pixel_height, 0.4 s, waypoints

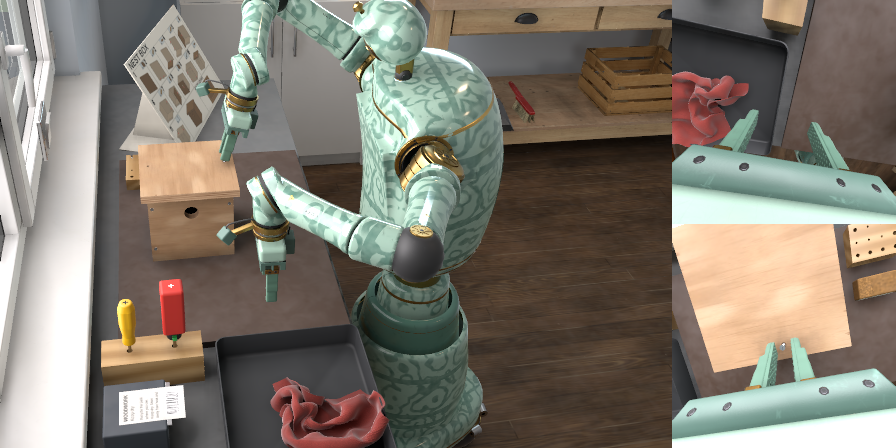R -194 975 1570, -27 96 -7, -21 1 98, 20. L -69 1029 1192, 0 100 0, -17 0 99, 70. Base. Camera 1215, 3 59 80, 100 -6 0

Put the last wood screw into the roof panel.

R224147249500500500500 L268281186 B500500500
